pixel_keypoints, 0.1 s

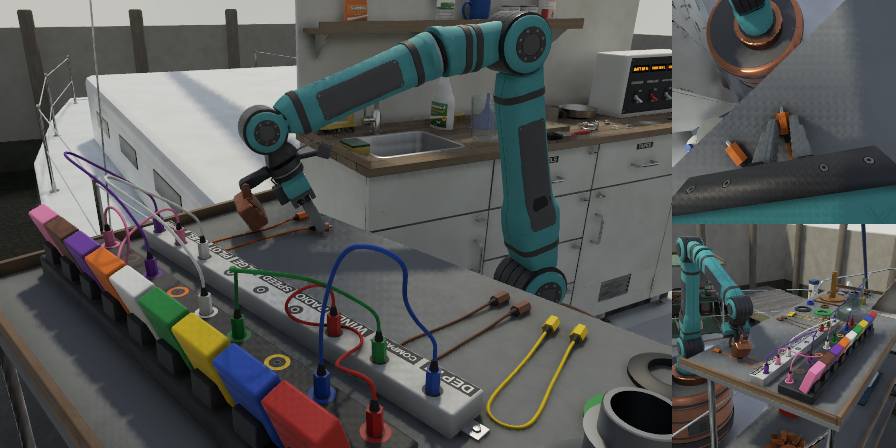R -35 -2 1132, 46 78 42, 21 37 -91, 16. Camera 436, 0 -93 -37

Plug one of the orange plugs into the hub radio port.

R453418494480488488483493501
